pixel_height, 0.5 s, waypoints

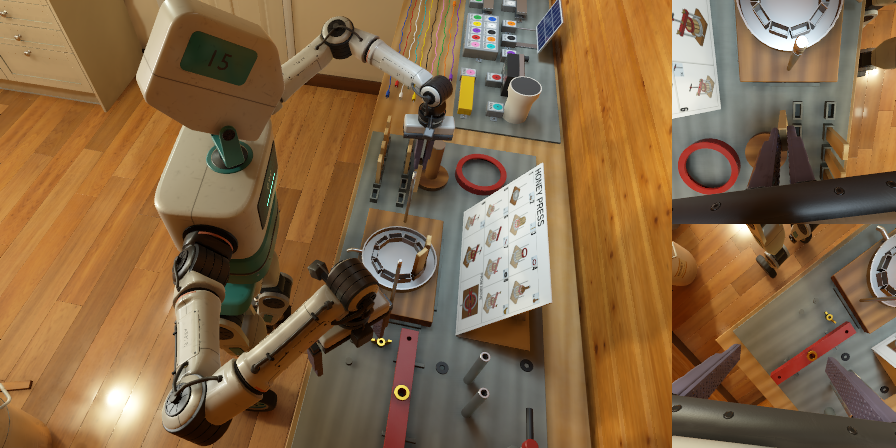R 24 859 324, 0 100 0, 84 0 54, 128. L 244 983 926, -1 100 0, -100 -1 7, 11. Base. Camera 1178, 0 81 59, 100 0 0

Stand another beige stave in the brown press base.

R348348319500500500500 L427205209500449499489 B500500500
